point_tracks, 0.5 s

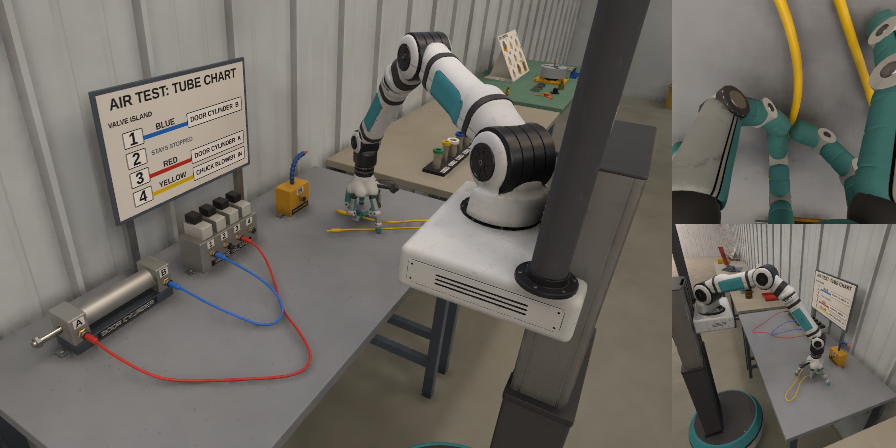R 81 -20 1608, -2 88 47, -96 11 -25, 1, tips 0 -5 131, 91 -23 145, 8 9 133, -8 2 130, -100 -32 140. Base. Camera 771, 3 -87 -49
0: (362.6, 181.7, 1.551)
1: (363.9, 216.3, 1.610)
2: (357.6, 216.9, 1.605)
3: (0.000, -0.005, 0.131)
4: (0.091, -0.023, 0.145)
5: (0.008, 0.009, 0.133)
6: (-0.008, 0.002, 0.130)
7: (-0.100, -0.032, 0.140)
base: (0.000, 0.000, 0.000)

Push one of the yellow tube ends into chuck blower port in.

0: (362.1, 178.5, 1.545)
1: (364.9, 212.8, 1.608)
2: (354.7, 213.9, 1.599)
3: (0.000, -0.017, 0.133)
4: (0.113, -0.037, 0.129)
5: (0.008, 0.012, 0.132)
6: (-0.010, 0.014, 0.133)
7: (-0.111, -0.036, 0.131)
